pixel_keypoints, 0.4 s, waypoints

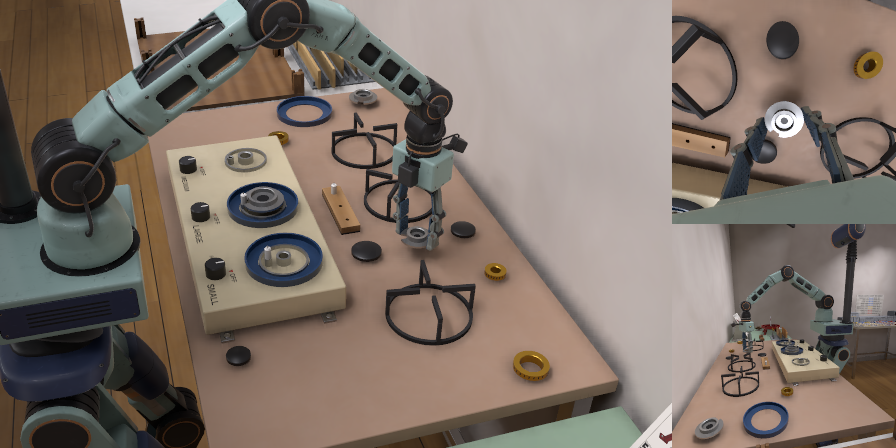R 156 13 1541, 0 81 59, 73 40 -55, 62. Base. Camera 966, 0 -81 -59

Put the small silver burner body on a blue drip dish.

R522409447503483446537503452 B500500500
